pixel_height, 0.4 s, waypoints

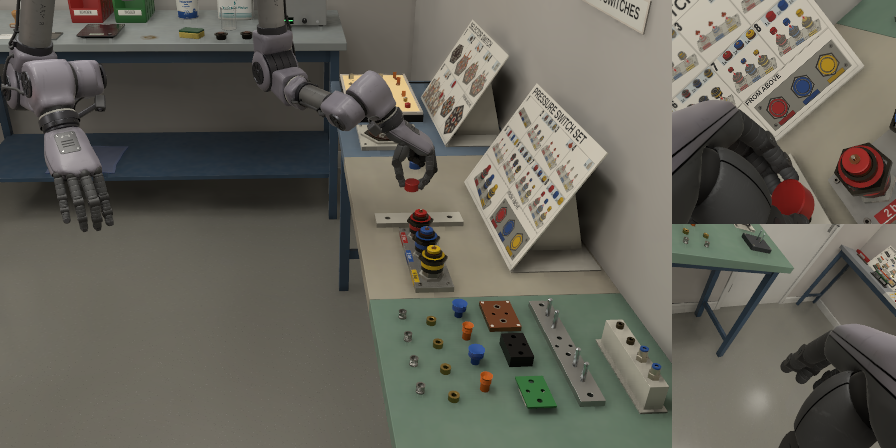R -413 568 1070, 0 100 0, 55 0 -84, 96, tips 15 -12 123, 26 105 124, 5 106 125, -16 106 122, -40 102 103. L 178 664 1387, -1 100 1, -100 -1 3, 23, tips 15 -25 124, 22 -64 126, 5 -62 125, -12 -43 55, -28 -41 51. Base. Camera 781, 1 49 87, 100 -1 0

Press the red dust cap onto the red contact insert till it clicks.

R091206214500500500500t500500500i500500500m500500500r500500500l500500500 L421198104500524500486t503470489i499517494m500513494r500500500l501502501 B500500500
